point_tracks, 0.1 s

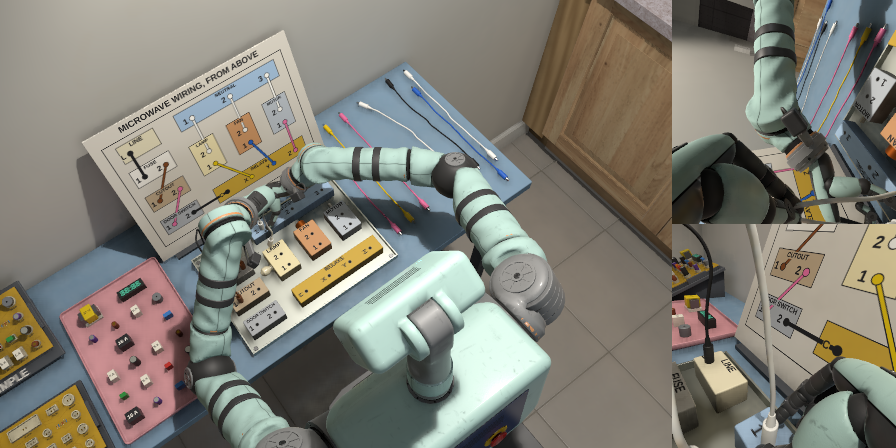R -167 -3 1422, -20 87 45, -91 -34 25, 12, tips 13 22 105, 13 56 106, 6 37 61. L -156 -39 1273, -23 6 97, -67 72 -20, 0, tips 8 -38 105, 14 -41 105, 5 -38 53. Base. Camera 1289, -6 -47 -88
0: (268.9, 173.2, 1.369)
1: (266.8, 224.1, 1.418)
2: (254.3, 219.3, 1.426)
3: (0.013, 0.022, 0.105)
4: (0.013, 0.056, 0.106)
5: (0.006, 0.037, 0.061)
10: (264.6, 197.6, 1.156)
11: (253.7, 206.9, 1.271)
12: (260.6, 199.9, 1.275)
13: (0.008, -0.038, 0.105)
14: (0.014, -0.041, 0.105)
15: (0.005, -0.038, 0.053)
base: (0.000, 0.000, 0.000)

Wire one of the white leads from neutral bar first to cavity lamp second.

0: (269.9, 171.0, 1.367)
1: (267.7, 222.0, 1.416)
2: (255.3, 217.3, 1.424)
5: (0.006, 0.037, 0.062)
13: (0.014, -0.053, 0.099)
14: (0.017, -0.028, 0.099)
